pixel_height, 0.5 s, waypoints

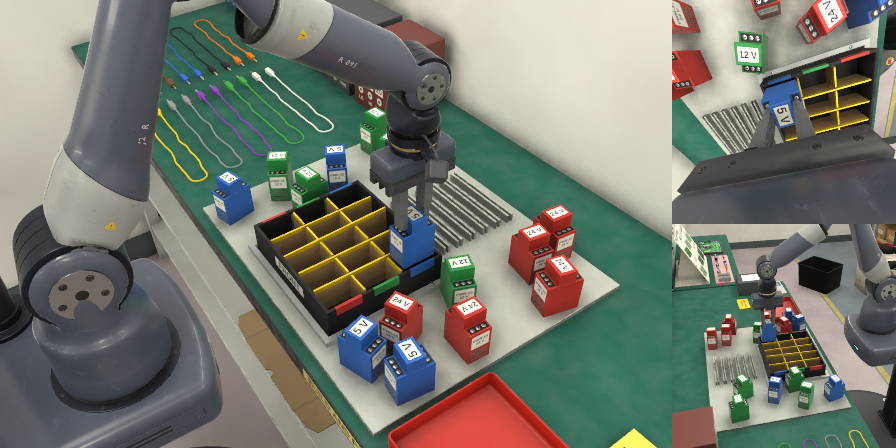R 66 617 726, -1 100 0, -85 -1 -52, 27. Base. Camera 756, -5 65 76, 100 7 0

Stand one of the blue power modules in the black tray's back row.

R411239092500500499473 B500500500
